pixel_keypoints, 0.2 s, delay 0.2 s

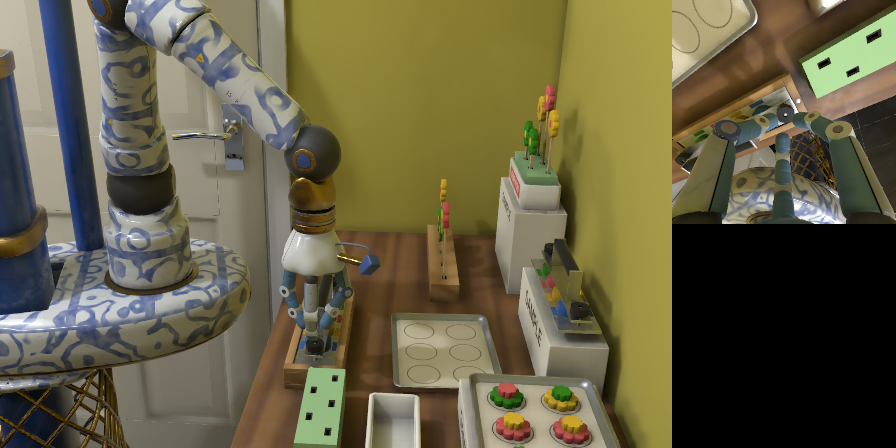R -31 141 1021, 0 93 38, -89 17 -42, 21, tips 0 -17 147, 16 11 148, -17 8 148. Base. Camera 608, 0 -93 -38

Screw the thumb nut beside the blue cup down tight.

R477528497483630512473656482t500492500i506501499m496504499 B500500500
